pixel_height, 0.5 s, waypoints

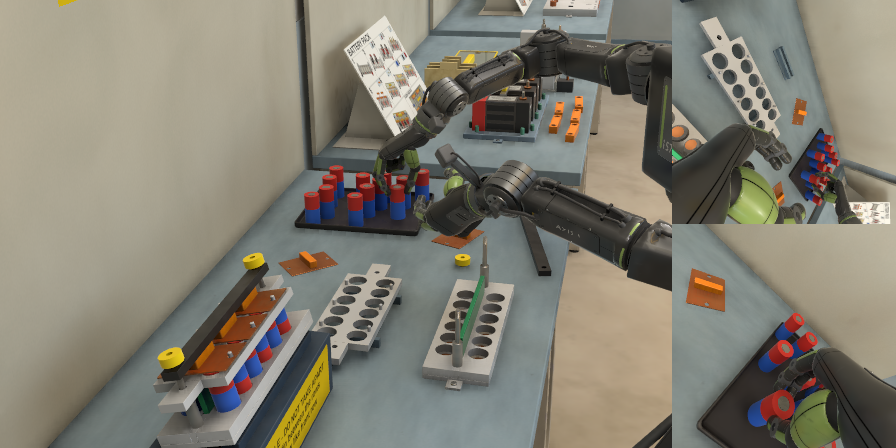R 100 740 1847, 0 100 0, -99 0 15, 23, tips 15 29 124, 24 67 125, 7 67 125, -10 40 60, -21 40 55. L 142 578 1432, -6 0 100, 61 -79 3, 46, tips 15 -16 124, 24 -77 125, 7 -77 125, -10 -40 66, -21 -39 60. Base. Camera 822, -2 40 91, 100 4 0

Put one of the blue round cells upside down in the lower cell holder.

R399154168484507494485t503528489i497484495m499485494r500502496l500502496 L437188245500500500499t500501500i500500500m500500500r500499500l500500499 B500500500
